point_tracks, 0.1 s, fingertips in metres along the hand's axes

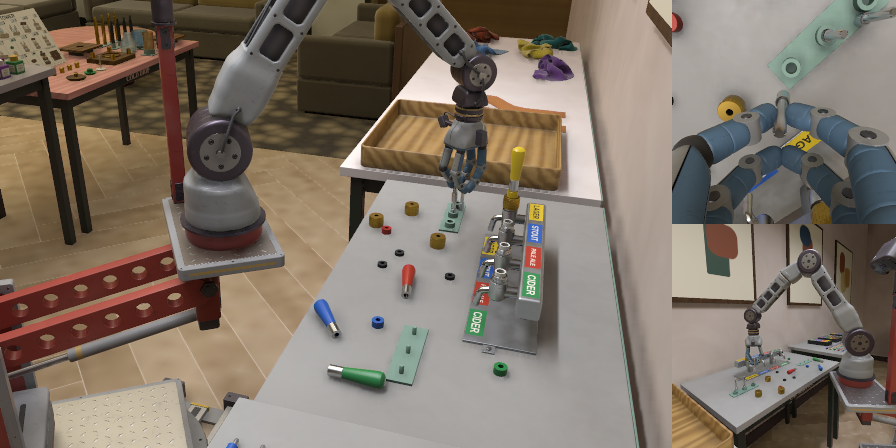R 278 -89 1471, -1 89 45, 84 -24 48, 3, tips 18 -11 146, 18 8 146, -18 3 146, -18 -8 146. Base. Camera 700, 2 -89 -45
0: (466.1, 130.8, 1.417)
1: (456.9, 183.9, 1.465)
2: (464.8, 181.7, 1.477)
3 thumb: (0.018, -0.011, 0.146)
4 index: (0.018, 0.008, 0.146)
5 middle: (-0.018, 0.003, 0.146)
6 ring: (-0.018, -0.008, 0.146)
base: (0.000, 0.000, 0.000)

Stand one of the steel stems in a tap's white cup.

0: (469.9, 125.2, 1.359)
1: (461.3, 181.0, 1.406)
2: (467.0, 178.5, 1.418)
3 thumb: (0.018, 0.000, 0.142)
4 index: (0.018, -0.007, 0.138)
5 middle: (-0.018, -0.013, 0.138)
6 ring: (-0.018, 0.008, 0.139)
